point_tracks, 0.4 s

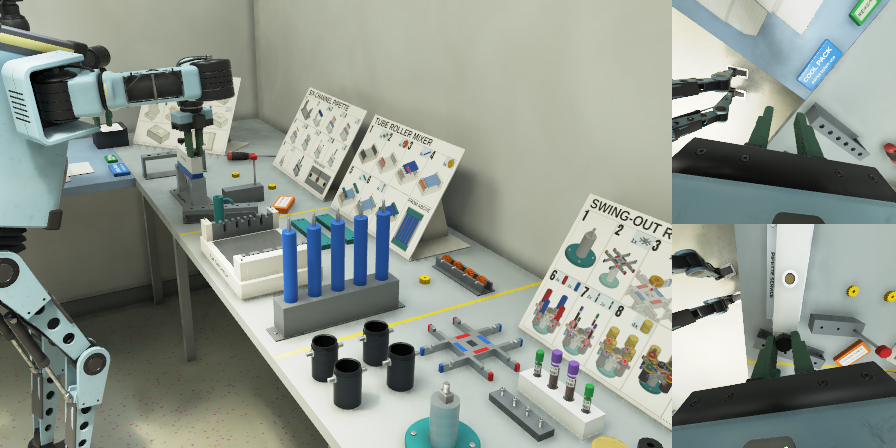R -406 -208 1925, 0 93 38, 70 -27 66, 20. L -747 -322 2146, -1 93 38, 65 -28 71, 30. Base. Camera 1508, 0 -93 -38
0: (190.5, 109.6, 1.880)
1: (188.1, 152.3, 1.912)
2: (199.9, 149.5, 1.938)
10: (97.9, 85.3, 2.101)
11: (109.4, 121.4, 2.163)
12: (95.3, 124.1, 2.128)
base: (0.000, 0.000, 0.000)

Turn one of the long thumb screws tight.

0: (190.5, 109.6, 1.880)
1: (185.9, 152.8, 1.907)
2: (202.0, 149.0, 1.943)
10: (97.9, 85.3, 2.101)
11: (109.4, 121.5, 2.164)
12: (95.3, 124.2, 2.128)
